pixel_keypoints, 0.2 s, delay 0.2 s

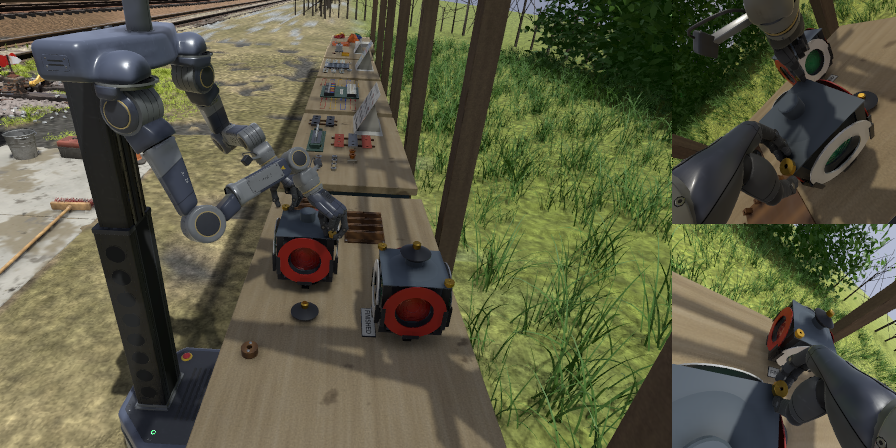R -12 25 1252, -5 87 49, 93 22 -29, 17, tips 14 31 124, 24 64 125, 6 62 125, -10 43 56, -22 42 51. L -164 -62 1387, -4 88 47, -97 -16 20, 31, tips 15 -24 124, 24 -70 125, 6 -70 125, -10 -40 66, -22 -39 59. Base. Camera 841, 5 -87 -48

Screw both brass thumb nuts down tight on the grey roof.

R497455504493508505497513500t505521493i498488496m500490496r500500500l501499500 L448419502440468502458473503t500499500i500501500m500500500r500500500l500500500 B500500500
